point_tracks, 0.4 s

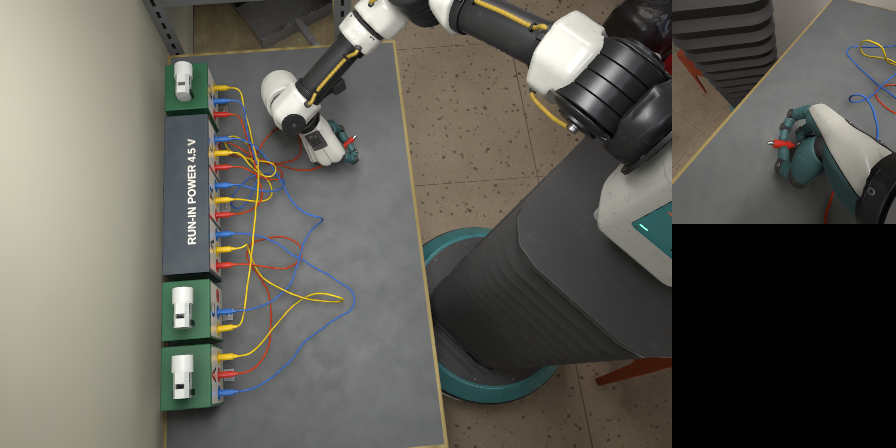R 26 -175 1155, 42 -14 89, 30 95 1, 0, tips 17 35 106, 24 55 107, 7 44 63, -10 42 56, -22 41 51. Base. Camera 1094, 0 -29 -96
0: (322.8, 143.8, 1.048)
1: (345.6, 138.9, 1.155)
2: (348.4, 147.6, 1.155)
3: (0.017, 0.035, 0.106)
4: (0.024, 0.055, 0.107)
5: (0.007, 0.044, 0.063)
6: (-0.010, 0.042, 0.056)
7: (-0.022, 0.041, 0.051)
base: (0.000, 0.000, 0.000)

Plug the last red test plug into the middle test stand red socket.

0: (318.4, 167.4, 1.040)
1: (347.6, 158.7, 1.140)
2: (347.9, 168.0, 1.144)
3: (0.019, 0.047, 0.099)
4: (0.021, 0.045, 0.100)
6: (-0.011, 0.043, 0.055)
7: (-0.021, 0.041, 0.051)
